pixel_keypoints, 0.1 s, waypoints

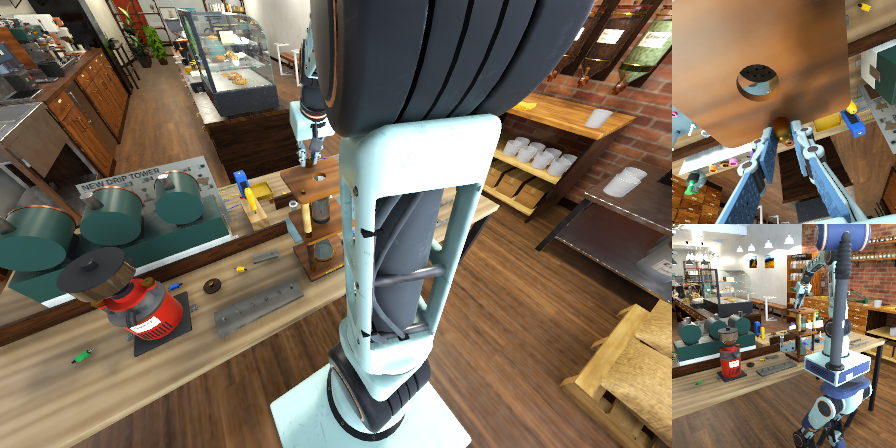R -81 -192 654, -19 31 93, -92 27 -27, 22. Base. Head -32 45. Camera 724, 0 -71 -70

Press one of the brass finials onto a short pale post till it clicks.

R475357504476400500467403504 B500500500 E503500
